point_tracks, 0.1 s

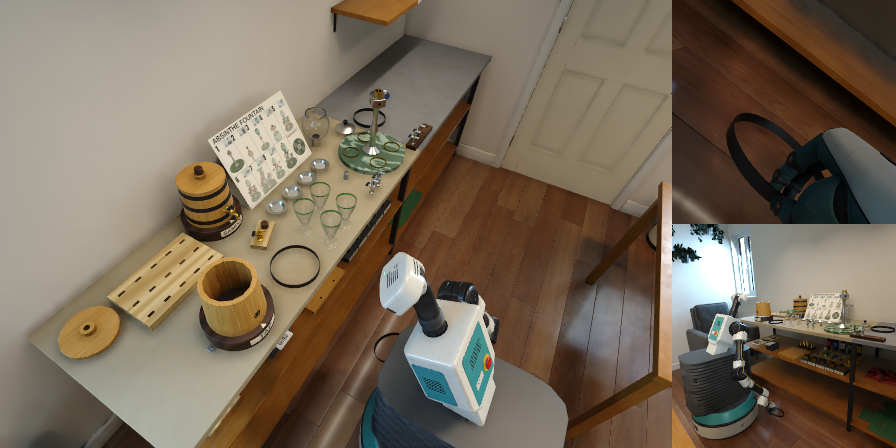R 348 607 1843, -8 75 66, -91 -32 26, 0, tips 15 43 122, 24 53 125, 6 52 125, -10 43 56, -22 42 51. Base. Camera 1857, 3 -67 -74
0: (412.0, 334.5, 1.764)
1: (408.8, 349.0, 1.841)
2: (404.8, 347.4, 1.846)
3: (0.015, 0.043, 0.122)
4: (0.024, 0.053, 0.125)
5: (0.006, 0.052, 0.125)
6: (-0.010, 0.043, 0.056)
7: (-0.022, 0.042, 0.051)
base: (0.000, 0.000, 0.000)

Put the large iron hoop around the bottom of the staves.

0: (411.7, 331.8, 1.753)
1: (407.5, 346.6, 1.829)
2: (403.6, 344.8, 1.834)
3: (0.022, 0.084, 0.093)
4: (0.017, 0.026, 0.110)
5: (0.004, 0.027, 0.106)
6: (-0.010, 0.044, 0.056)
7: (-0.021, 0.041, 0.051)
